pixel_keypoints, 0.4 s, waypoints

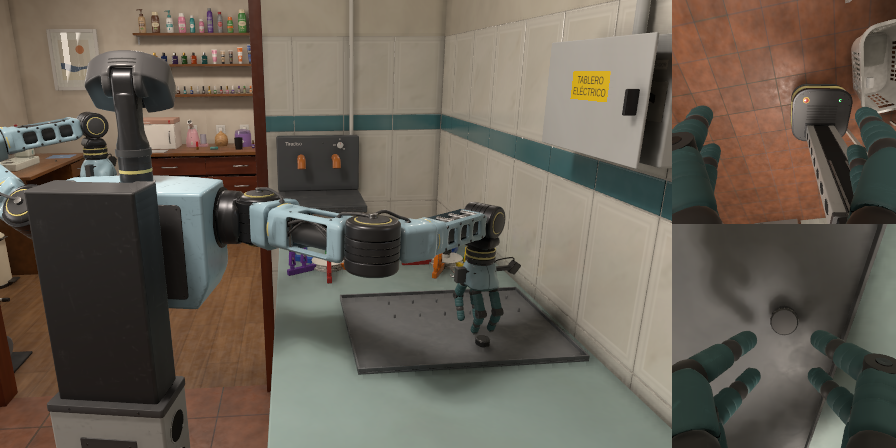R 297 204 1122, 1 96 28, 24 27 -93, 43, tips 19 -30 131, 19 29 131, -19 29 131, -19 -29 131. L -632 -46 1435, 1 96 28, 100 2 -10, 112, tips 19 66 131, 19 -66 131, -19 -66 131, -19 66 131. Base. Camera 582, -1 -96 -28

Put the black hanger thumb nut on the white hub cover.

R640593515630659517642682511t500500500i500500500m500500500r500500500 L262408500 B500500500
